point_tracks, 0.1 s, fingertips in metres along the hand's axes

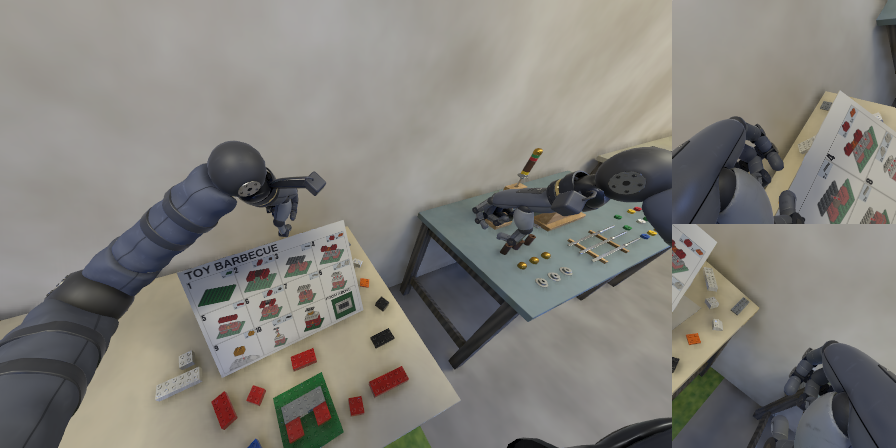R 344 23 497, -1 75 66, -47 -59 66, 12, tips 18 28 106, 18 66 107, 6 44 75, -10 40 67, -22 39 59. L -104 5 509, 0 75 66, -13 66 -74, 12, tips 18 -28 106, 17 -66 108, 6 -44 74, -10 -40 66, -22 -39 59. Base. Head -8 41. Camera 679, 0 -75 -66
0: (520.1, 186.9, 0.417)
1: (496.7, 237.7, 0.486)
2: (483.4, 228.8, 0.507)
3 thumb: (0.018, 0.028, 0.106)
4 index: (0.018, 0.066, 0.107)
5 middle: (0.006, 0.044, 0.075)
6 ring: (-0.010, 0.040, 0.067)
7 little: (-0.022, 0.039, 0.059)
10: (280.6, 178.6, 0.430)
11: (287.1, 229.9, 0.497)
12: (291.0, 220.7, 0.521)
13 thumb: (0.018, -0.028, 0.106)
14 index: (0.017, -0.066, 0.108)
15 middle: (0.006, -0.044, 0.074)
16 ring: (-0.010, -0.040, 0.066)
17 little: (-0.022, -0.039, 0.059)
base: (0.000, 0.000, 0.000)
head: (-0.135, 0.724)

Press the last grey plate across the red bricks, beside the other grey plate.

0: (519.5, 186.6, 0.416)
1: (496.1, 237.5, 0.486)
2: (483.0, 228.6, 0.507)
5 middle: (0.007, 0.044, 0.074)
7 little: (-0.021, 0.039, 0.059)
10: (279.4, 178.9, 0.429)
11: (286.3, 230.3, 0.496)
12: (290.2, 220.9, 0.520)
13 thumb: (0.018, -0.029, 0.105)
17 little: (-0.021, -0.039, 0.059)
base: (0.017, 0.001, 0.103)
